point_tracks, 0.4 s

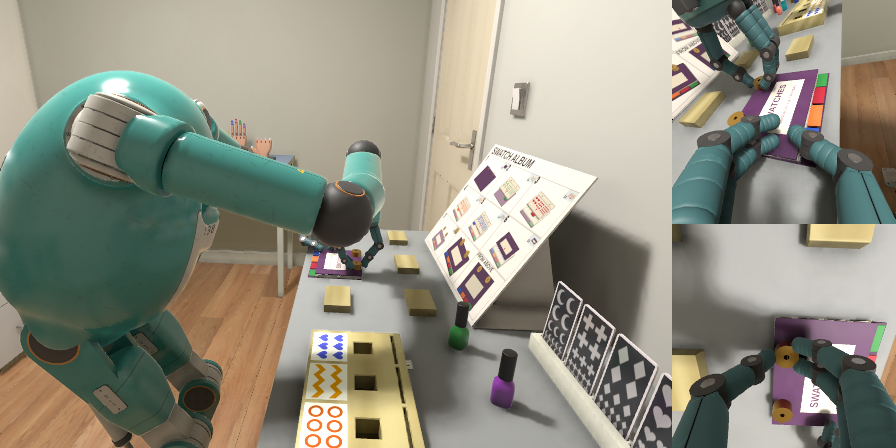R 49 84 907, -4 96 29, -100 -2 -7, 15, tips 0 -16 145, 12 16 146, -12 16 146. L -28 53 1006, 36 67 -65, -91 39 -11, 7, tips 0 13 145, 12 -12 146, -12 -12 147. Base. Camera 388, 3 -95 -31
0: (359.4, 208.8, 0.872)
1: (364.2, 259.9, 0.908)
2: (349.0, 259.7, 0.906)
3: (0.000, -0.016, 0.145)
4: (0.012, 0.016, 0.146)
5: (-0.012, 0.016, 0.146)
10: (308.4, 212.7, 1.083)
11: (318.7, 246.0, 1.004)
12: (328.7, 241.7, 1.007)
13: (0.000, 0.013, 0.145)
14: (0.012, -0.012, 0.146)
15: (-0.012, -0.012, 0.147)
base: (0.000, 0.000, 0.000)

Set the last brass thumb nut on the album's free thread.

0: (359.7, 209.1, 0.870)
1: (360.0, 261.6, 0.898)
2: (353.5, 258.8, 0.912)
3: (0.000, -0.009, 0.143)
4: (0.012, 0.011, 0.145)
5: (-0.012, 0.011, 0.144)
10: (308.2, 215.3, 1.086)
11: (316.8, 249.8, 1.007)
12: (329.4, 244.5, 1.011)
13: (0.000, 0.021, 0.148)
14: (0.012, -0.012, 0.147)
15: (-0.012, -0.011, 0.147)
